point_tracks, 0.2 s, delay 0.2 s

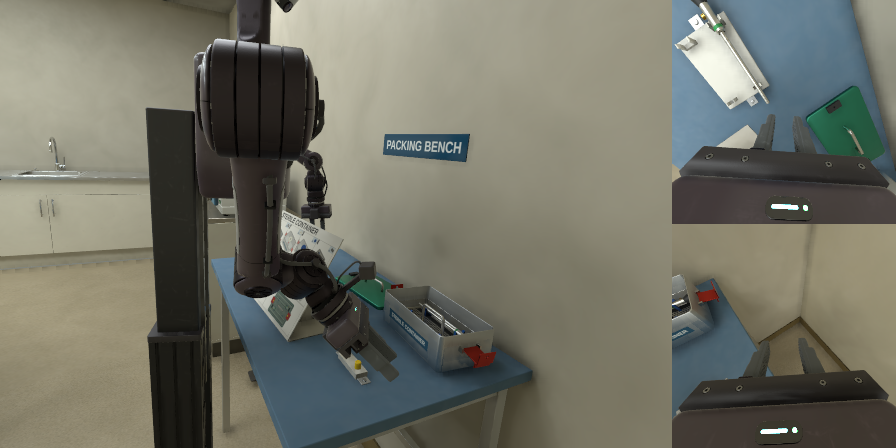R 88 231 593, 69 72 8, -10 21 -97, 41. L -70 43 1400, 5 96 28, 99 0 -17, 25. Base. Camera 506, 6 -97 -22
0: (338.2, 311.3, 0.583)
1: (387.1, 351.6, 0.622)
2: (388.8, 373.1, 0.563)
10: (315.2, 204.2, 1.367)
11: (322.9, 233.9, 1.397)
12: (311.7, 233.9, 1.404)
base: (0.000, 0.000, 0.000)

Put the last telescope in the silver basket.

0: (338.3, 311.1, 0.583)
1: (387.2, 351.4, 0.622)
2: (388.9, 372.9, 0.563)
10: (301.2, 204.7, 1.445)
11: (308.6, 232.4, 1.482)
12: (297.8, 233.5, 1.474)
